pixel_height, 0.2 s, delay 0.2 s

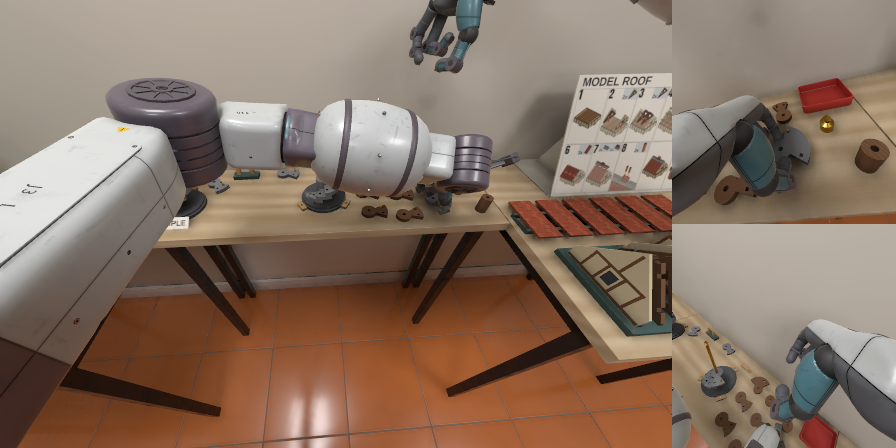R 184 130 546, -27 96 -12, -40 0 92, 27, tips 24 25 133, 25 91 135, 9 54 93. L 264 427 482, 27 96 10, 29 2 -96, 17, tips 24 -32 133, 26 -85 135, 9 -54 80. Base. Camera 434, 0 73 68, 100 0 0

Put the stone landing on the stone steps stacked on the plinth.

R427068304500500500501t500500500i500501500m500500500 L422180074500499500486t500498500i500503499m500498499 B500500500
